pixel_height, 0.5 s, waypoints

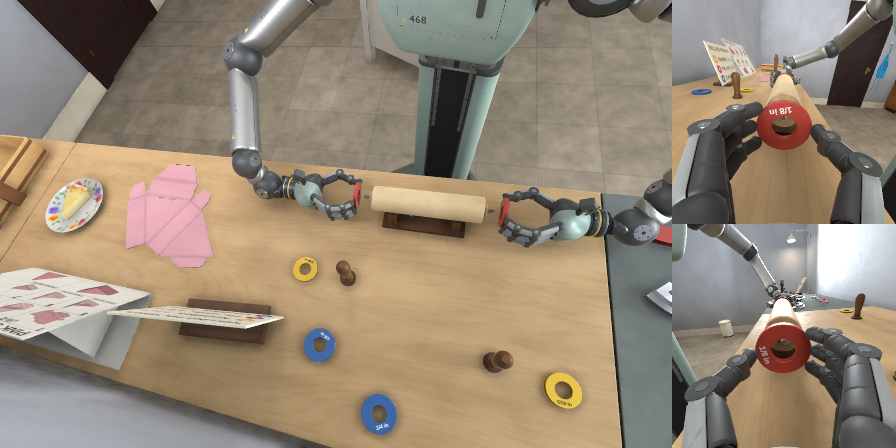R -86 729 427, 97 -1 -25, -25 0 -97, 61, tips 0 -41 145, 23 33 146, 0 38 147, -23 32 147. L 265 726 345, -98 0 22, 22 0 98, 61, tips 0 40 145, 23 -33 147, 0 -39 147, -23 -34 146. Base. Camera 806, -15 89 43, 99 17 0

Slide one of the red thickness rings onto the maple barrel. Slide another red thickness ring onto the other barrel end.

R357195079500500500486t500503500i500499500m500494500r500500500 L498211079499500499486t500496500i500501500m500507499r500501500 B500500500
